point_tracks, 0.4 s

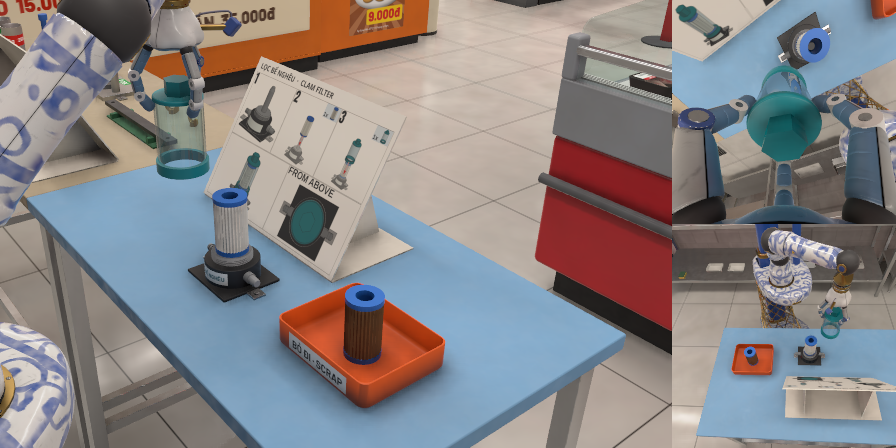R -247 -192 1192, -2 88 48, -35 44 -83, 70, tips 0 -43 146, 37 22 146, -37 22 146. Base. Camera 1498, 2 -88 -48
0: (170.9, 23.2, 1.135)
1: (191.6, 91.5, 1.230)
2: (161.5, 109.3, 1.155)
3: (0.000, -0.043, 0.146)
4: (0.037, 0.022, 0.146)
5: (-0.037, 0.022, 0.146)
base: (0.000, 0.000, 0.000)

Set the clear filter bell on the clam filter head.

0: (205.0, 29.8, 1.108)
1: (223.4, 100.9, 1.196)
2: (195.6, 115.8, 1.135)
3: (0.000, -0.017, 0.138)
4: (0.005, 0.002, 0.132)
5: (-0.004, 0.002, 0.132)
